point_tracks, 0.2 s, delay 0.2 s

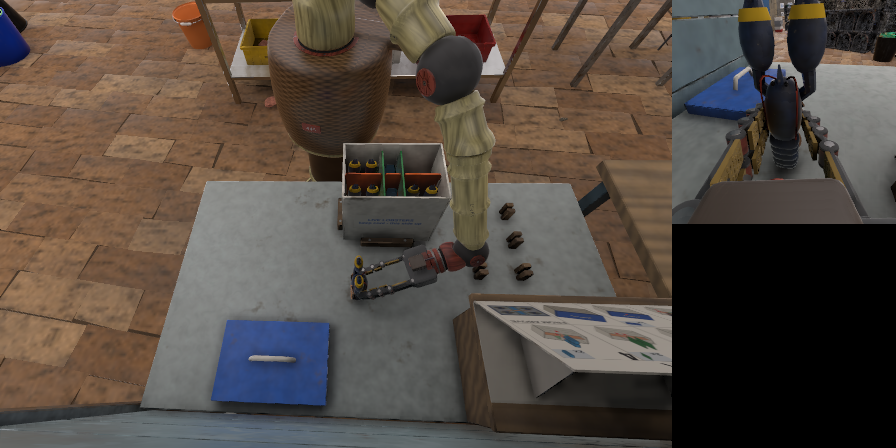R 73 156 789, -93 33 16, -22 -85 47, 43. Base. Camera 821, -4 -48 -88
0: (407.6, 268.9, 0.770)
1: (366.2, 294.6, 0.774)
2: (359.8, 271.8, 0.804)
base: (0.000, 0.000, 0.000)

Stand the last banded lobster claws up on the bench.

0: (407.5, 269.7, 0.770)
1: (365.6, 293.6, 0.777)
2: (360.2, 274.3, 0.802)
